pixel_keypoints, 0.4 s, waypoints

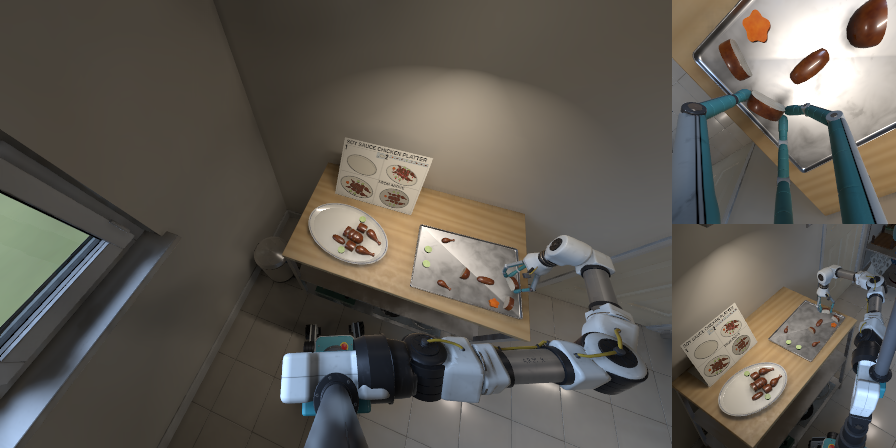R 745 225 994, 1 49 87, -10 -87 49, 40, tips 0 -62 201, 8 3 200, -8 3 200. Base. Camera 1036, -1 -49 -87

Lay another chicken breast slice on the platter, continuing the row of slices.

R692560485674582490669567483t500505500i499496499m501496499 B500500500
